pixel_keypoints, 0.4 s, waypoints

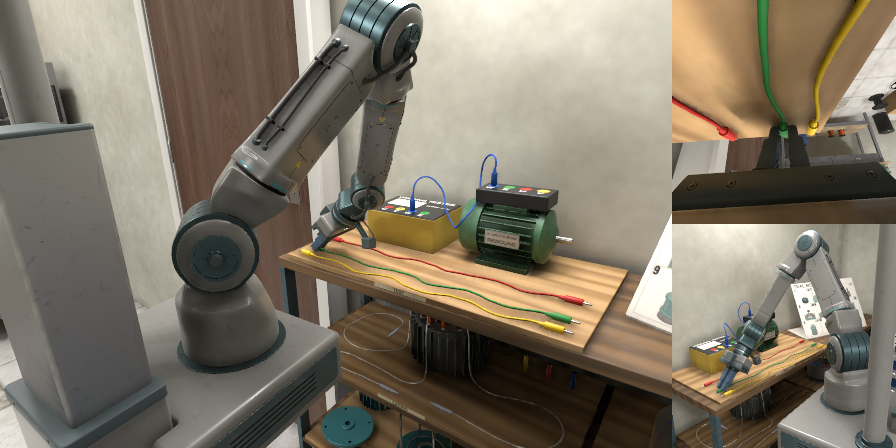R -41 49 1055, -48 55 69, -67 28 -69, 10. Camera 406, -6 -95 -31

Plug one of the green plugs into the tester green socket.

R504464490484507487478511493
